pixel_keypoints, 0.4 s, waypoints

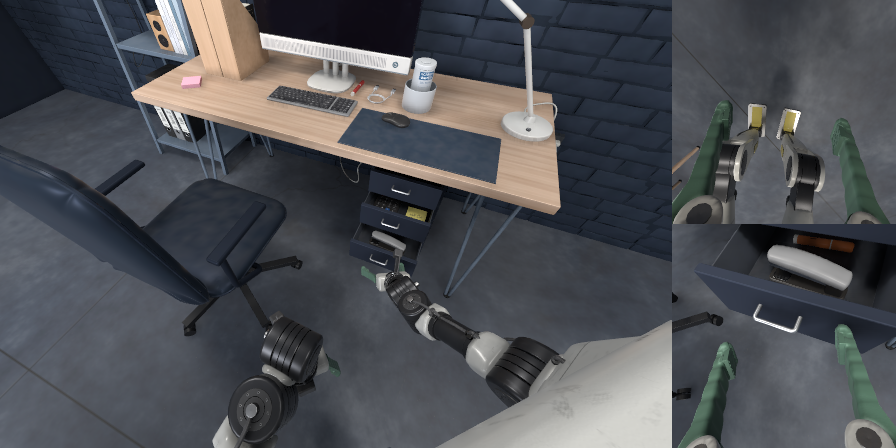R 169 165 1027, -7 -10 99, 100 -8 6, 124. L -66 345 628, 0 63 78, 93 -28 23, 124. Camera 963, 0 -63 -78

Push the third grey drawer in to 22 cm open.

R556574511527563508568557510 L464713501499712501437752501
